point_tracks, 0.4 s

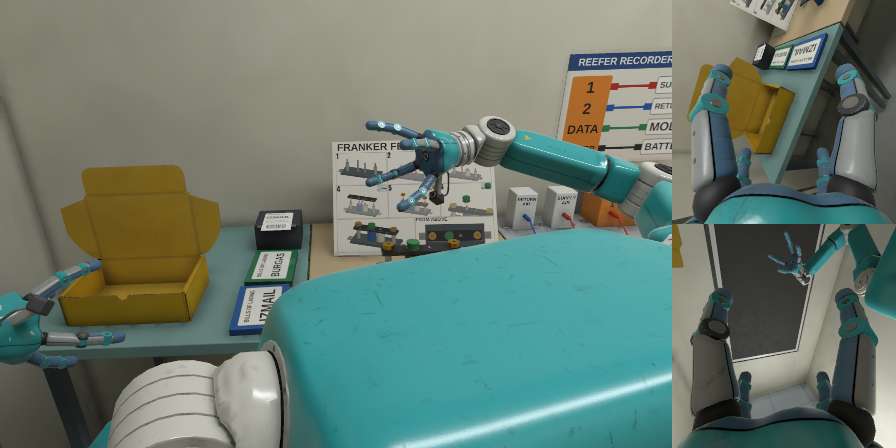R 84 -96 723, -90 24 -35, 28 -29 -92, 126, tips 0 -73 123, 72 0 123, 0 72 123, -72 0 123. L -355 126 618, 39 0 92, 87 34 -37, 126, tips 0 73 123, 73 0 123, 0 -73 123, -73 0 123. Base. Camera 532, -3 -92 -40
0: (446.7, 150.4, 0.765)
1: (370.7, 181.0, 0.789)
2: (405.6, 143.7, 0.656)
3: (0.000, -0.073, 0.123)
4: (0.072, 0.000, 0.123)
5: (0.000, 0.072, 0.123)
6: (-0.072, 0.000, 0.123)
10: (-17.6, 333.8, 0.507)
11: (115.4, 336.3, 0.591)
12: (46.5, 293.0, 0.645)
13: (0.000, 0.073, 0.123)
14: (0.073, 0.000, 0.123)
15: (0.000, -0.073, 0.123)
16: (-0.073, 0.000, 0.123)
base: (0.000, 0.000, 0.000)

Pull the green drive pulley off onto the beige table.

0: (447.9, 167.4, 0.777)
1: (382.9, 208.9, 0.833)
2: (410.9, 209.8, 0.690)
10: (-17.0, 333.6, 0.506)
11: (115.9, 335.7, 0.591)
12: (46.2, 292.8, 0.644)
base: (0.000, 0.000, 0.001)
